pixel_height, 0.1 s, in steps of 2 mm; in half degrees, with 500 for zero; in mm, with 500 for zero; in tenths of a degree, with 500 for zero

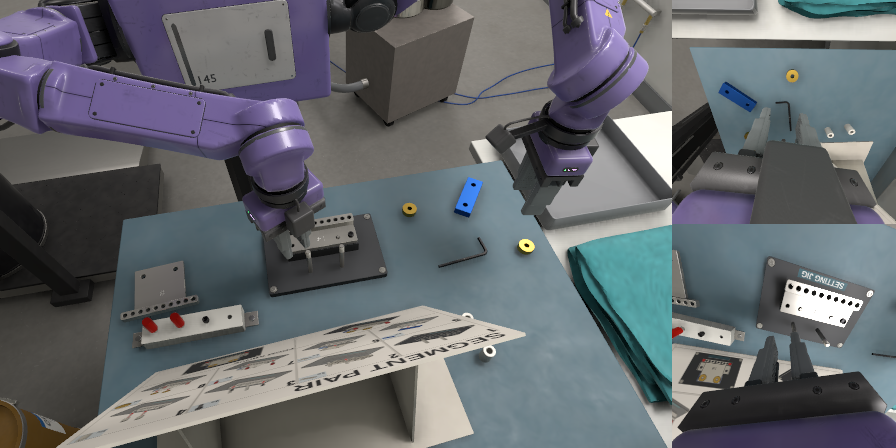R -75 528 343, 1 100 0, 80 -1 59, 20. L 280 496 403, 0 100 0, 2 0 -100, 38. Base. Camera 1537, -2 81 58, 100 2 0

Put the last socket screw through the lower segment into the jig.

R252263504499432501500 L528194520
